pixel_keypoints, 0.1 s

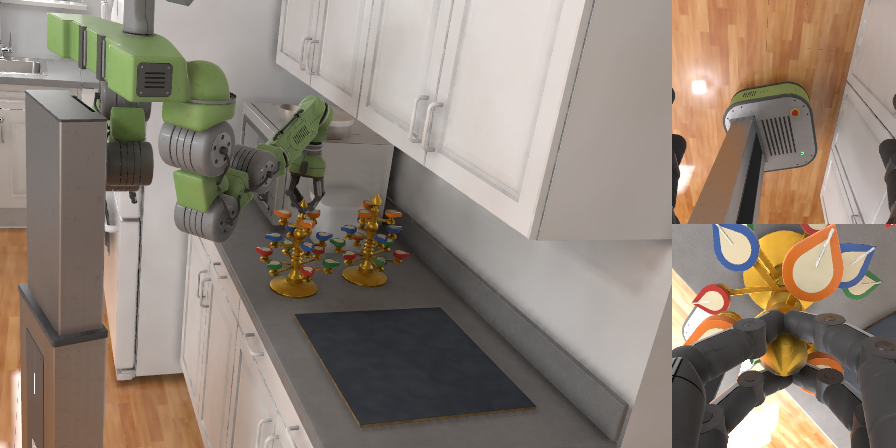R -86 -45 1987, -13 93 35, 96 21 -19, 0, tips 19 -5 145, 18 6 144, -18 10 145, -18 -2 142. L -662 -77 2177, -13 93 35, 91 -2 41, 126, tips 18 74 147, 18 -74 147, -18 -74 147, -18 74 147. Base. Camera 893, 13 -93 -35

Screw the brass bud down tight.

R472409500463473499470474501t497515492i499489495m500489495r501495502 L273400500298459500246459500 B500500500
